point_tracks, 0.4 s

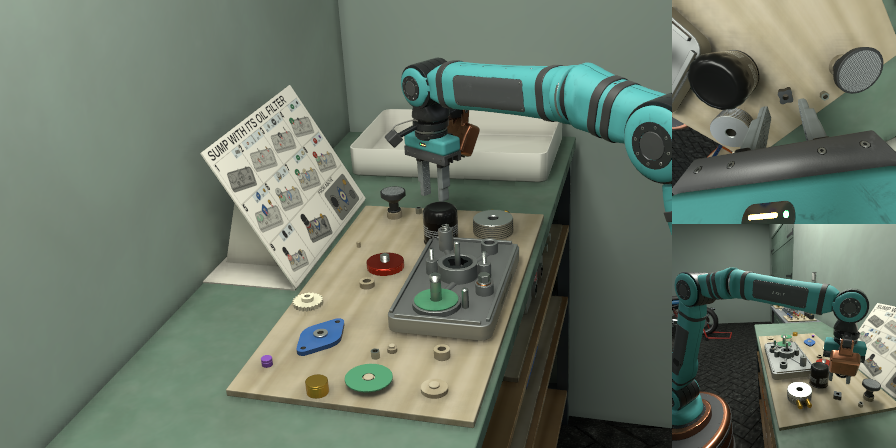R 196 -64 1819, 10 91 40, -63 -26 73, 40. Camera 788, -10 -91 -41
0: (430.3, 133.7, 1.771)
1: (444.3, 194.4, 1.797)
2: (423.0, 187.4, 1.841)

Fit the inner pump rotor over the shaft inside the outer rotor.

0: (431.0, 145.0, 1.784)
1: (444.8, 205.0, 1.812)
2: (423.7, 197.7, 1.855)
